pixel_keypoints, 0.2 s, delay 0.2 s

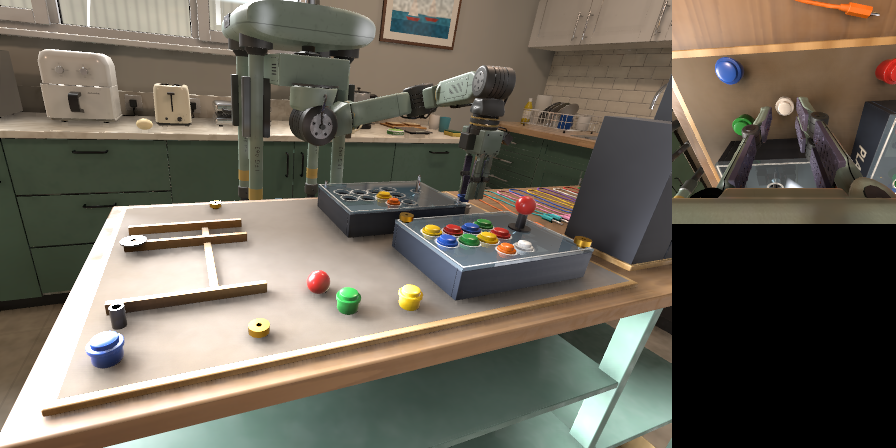R 328 -85 894, -8 92 38, 31 38 -87, 31. Base. Camera 305, 8 -92 -38

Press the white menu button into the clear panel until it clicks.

R642376500 B500500500
